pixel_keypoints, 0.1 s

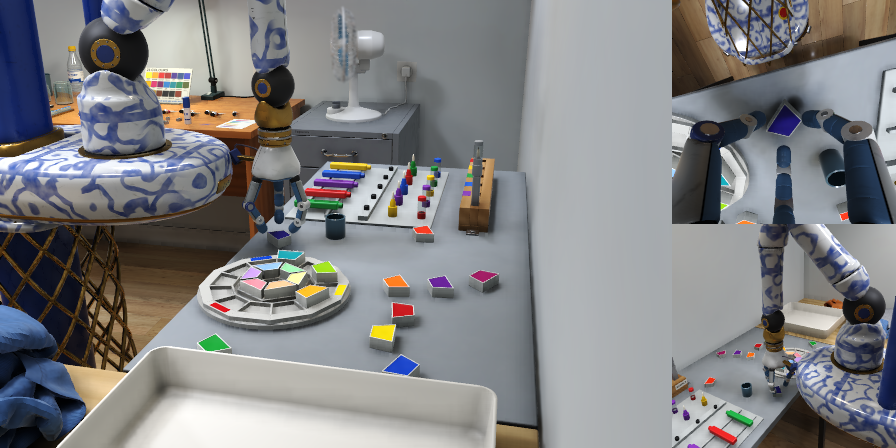R -107 -3 1249, 1 94 35, 85 -19 49, 46, tips 0 -31 147, 27 15 146, -27 15 147. Base. Camera 1253, -1 -94 -35

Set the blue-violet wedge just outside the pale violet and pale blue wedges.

R440408504428506505458497502t500501500i500500500m500500500 B500500500
